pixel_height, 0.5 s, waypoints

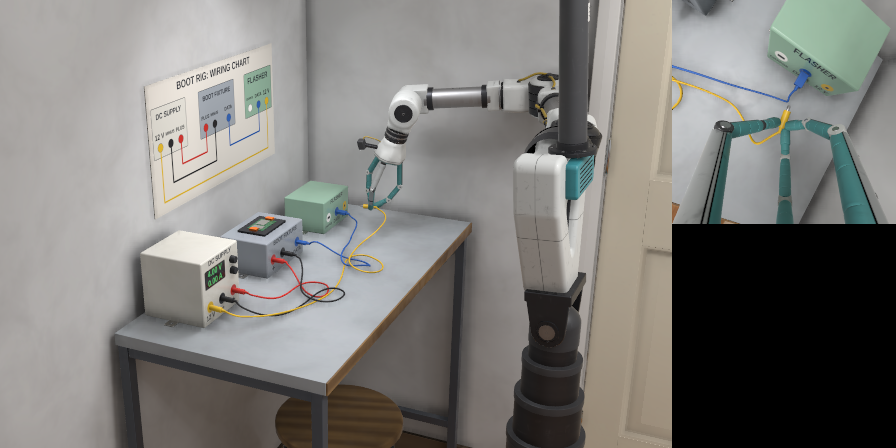R 95 841 2328, -27 95 17, 41 -5 91, 5, tips 0 -12 199, 4 6 198, -6 6 197. Base. Camera 914, 0 36 93, 100 1 0

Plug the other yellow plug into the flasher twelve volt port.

R360206043488519502495t500514495i489489494m513490494 B500500500
